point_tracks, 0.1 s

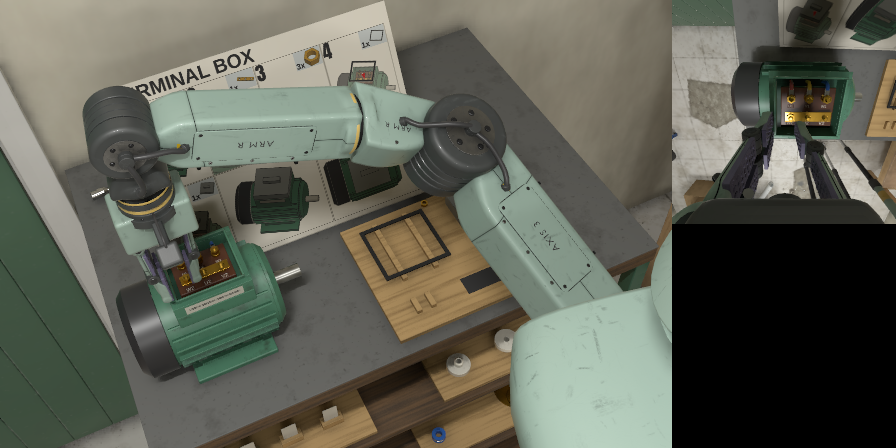R -194 62 1001, 7 62 78, 91 -36 20, 27. Base. Camera 1855, -8 -62 -78
0: (151.4, 211.6, 0.907)
1: (157.3, 280.7, 0.996)
2: (194.2, 266.3, 1.006)
base: (0.000, 0.000, 0.000)

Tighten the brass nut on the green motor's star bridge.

0: (157.6, 204.9, 0.913)
1: (168.3, 272.4, 1.004)
2: (194.0, 261.8, 1.011)
